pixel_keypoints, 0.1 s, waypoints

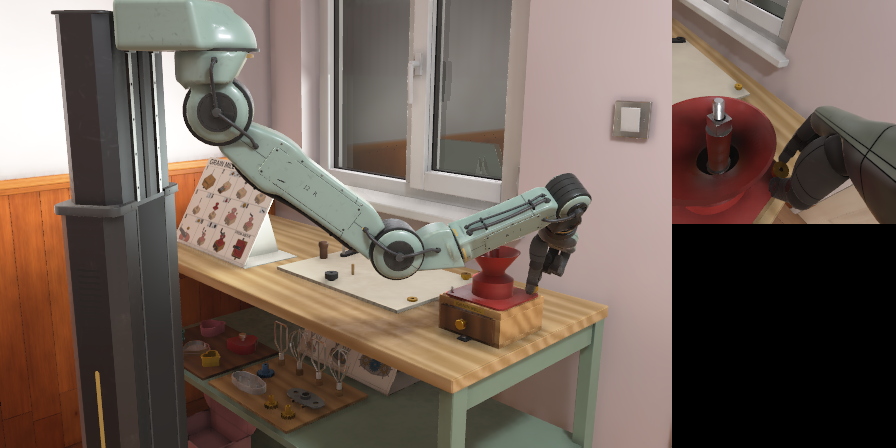R 428 129 1480, -22 92 33, 48 -19 86, 13, tips 19 34 148, 21 77 151, 8 54 76, -13 52 67. Base. Camera 573, 0 -97 -23

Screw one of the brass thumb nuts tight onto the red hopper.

R713511500693591498697584502t500497500i499504500m500499501r500499501 B501500500
